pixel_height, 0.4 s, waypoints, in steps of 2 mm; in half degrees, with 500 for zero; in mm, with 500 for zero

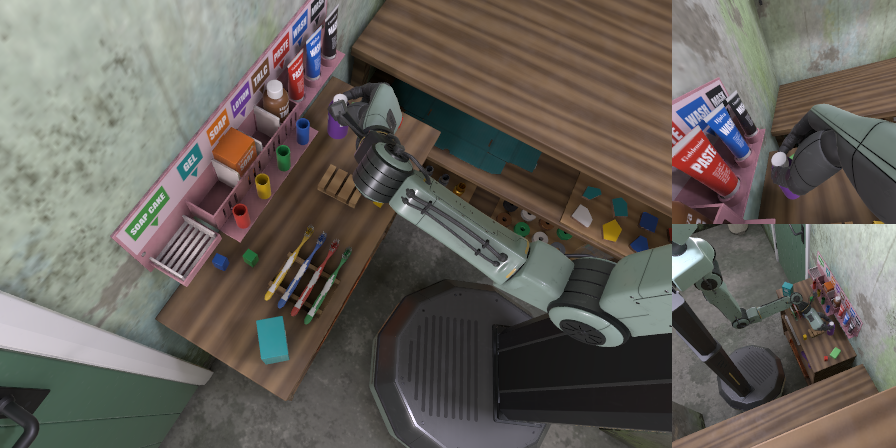R 66 725 532, -54 65 54, 71 1 70, 9, tips 19 36 148, 22 75 150, 8 52 80, -14 49 72. Camera 1654, 7 93 37, 100 -7 0

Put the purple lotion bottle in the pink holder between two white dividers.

R347091511500500500491t503522493i502479493m500501496r500501496
